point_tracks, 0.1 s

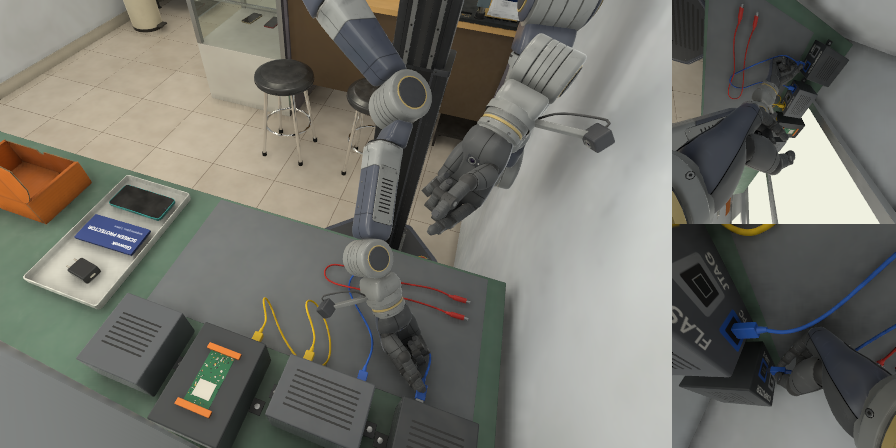R 141 279 633, 43 77 -47, 9 48 87, 0, tips 13 36 124, 16 55 125, 7 45 63, -10 43 56, -22 42 51. L 133 -6 478, -72 57 -39, -2 -58 -82, 8, tips 15 -30 124, 16 -64 125, 6 -44 74, -10 -41 66, -21 -40 59. Base. Camera 706, 3 -62 -78
0: (382.4, 322.4, 0.689)
1: (417.2, 384.2, 0.624)
2: (416.0, 385.3, 0.642)
3: (0.013, 0.036, 0.124)
4: (0.016, 0.055, 0.125)
5: (0.007, 0.045, 0.063)
6: (-0.010, 0.043, 0.056)
7: (-0.022, 0.042, 0.051)
10: (488.8, 170.7, 0.525)
11: (439.5, 211.9, 0.467)
12: (435.1, 224.6, 0.490)
13: (0.015, -0.030, 0.124)
14: (0.016, -0.064, 0.125)
15: (0.006, -0.044, 0.074)
16: (-0.010, -0.041, 0.066)
17: (-0.021, -0.040, 0.059)
base: (0.000, 0.000, 0.000)

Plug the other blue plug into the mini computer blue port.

0: (381.8, 324.3, 0.687)
1: (416.7, 386.6, 0.622)
2: (415.5, 387.6, 0.639)
3: (0.017, 0.055, 0.117)
4: (0.020, 0.036, 0.117)
5: (0.007, 0.045, 0.062)
6: (-0.011, 0.043, 0.055)
7: (-0.021, 0.041, 0.052)
10: (488.8, 171.0, 0.525)
11: (439.5, 212.3, 0.467)
12: (435.1, 224.9, 0.490)
14: (0.015, -0.063, 0.125)
16: (-0.010, -0.041, 0.067)
